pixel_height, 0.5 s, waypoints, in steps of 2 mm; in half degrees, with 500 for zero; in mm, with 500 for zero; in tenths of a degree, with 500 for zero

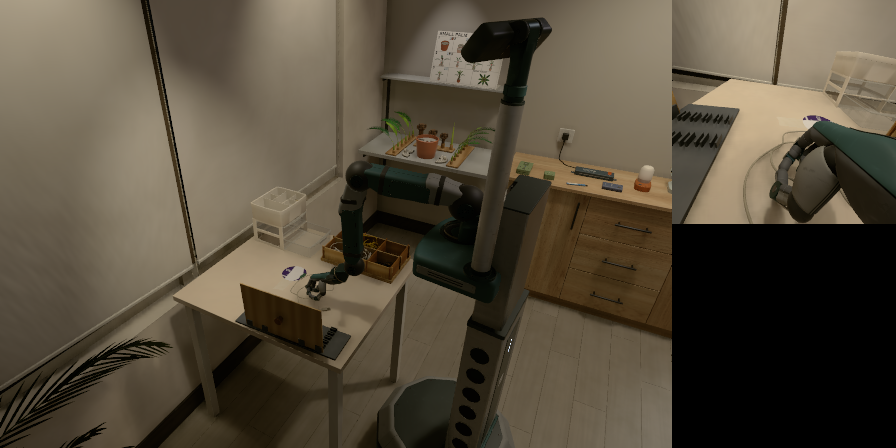R -99 1134 1366, -41 86 -31, -61 -1 79, 0, tips 18 38 106, 19 50 107, 6 45 63. Base. Camera 1151, 0 51 86, 100 0 0

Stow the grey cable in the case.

R309290027t500504498i501496498m500500500 B500500500
